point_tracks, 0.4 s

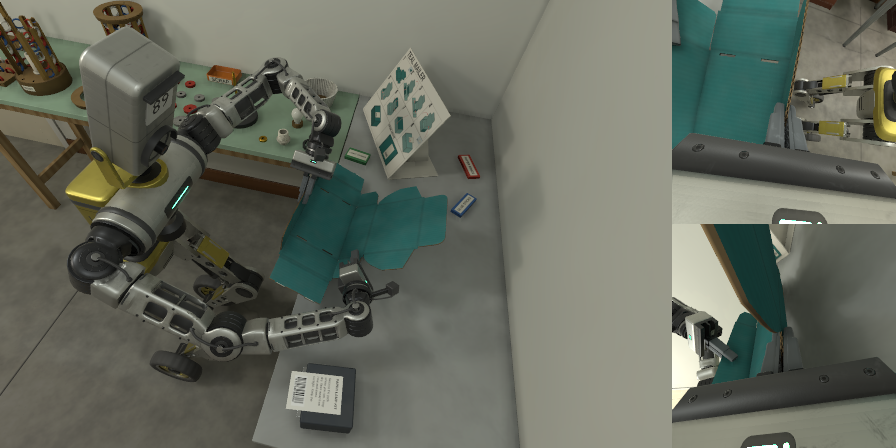R 53 85 957, 2 -59 81, 41 74 53, 2. L -90 -69 986, -31 92 23, -94 -33 4, 3. Base. Camera 907, 7 -61 -79
0: (356.1, 288.2, 0.860)
1: (353.4, 252.1, 0.951)
2: (356.6, 258.0, 0.963)
10: (315.5, 155.3, 0.959)
11: (298.4, 196.3, 0.987)
12: (306.1, 199.0, 0.986)
base: (0.000, 0.000, 0.000)

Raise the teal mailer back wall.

0: (355.2, 287.6, 0.878)
1: (354.4, 254.7, 0.975)
2: (360.3, 258.3, 0.980)
10: (318.3, 171.1, 0.988)
11: (304.3, 210.7, 1.024)
12: (311.2, 212.8, 1.023)
